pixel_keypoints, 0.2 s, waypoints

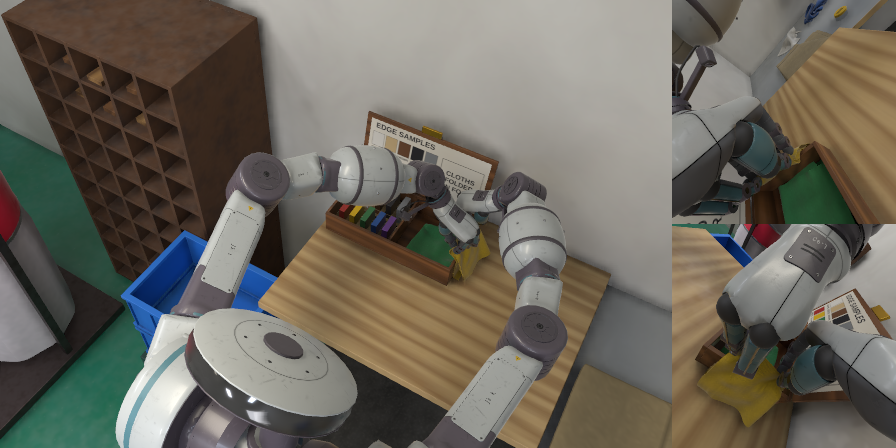R 373 0 1822, 12 49 87, -84 -42 35, 0, tips 21 53 153, 29 69 153, 5 62 154. L 327 59 1775, 11 49 86, -84 -42 35, 0, tips 19 -46 153, 31 -61 155, 5 -62 154. Base. Camera 1524, -1 -64 -77

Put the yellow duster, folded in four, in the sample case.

R631465504632501504625496504t504531486i500483494m502490495 L617498505t506468487i498521490m501510494 B500500500
